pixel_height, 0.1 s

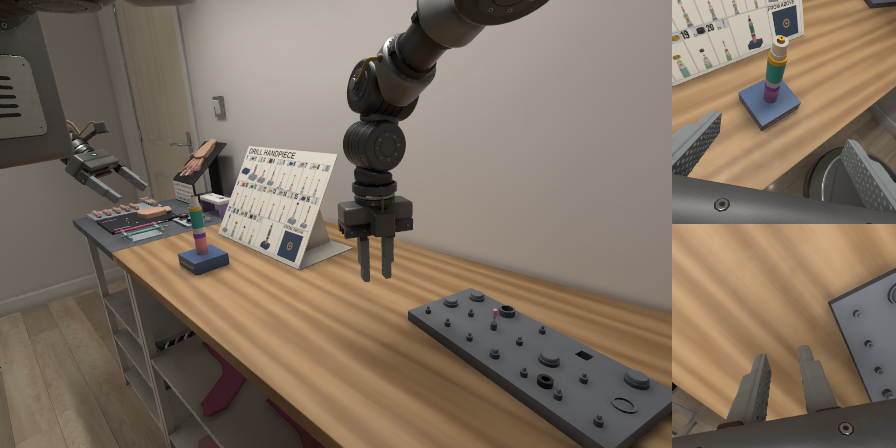R 53 273 573, 0 100 0, 97 0 24, 26. L -506 180 883, 74 68 -1, -2 0 -100, 110. Camera 390, -2 31 95, 100 5 0

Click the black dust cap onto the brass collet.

R407287104500498500500 L128190210
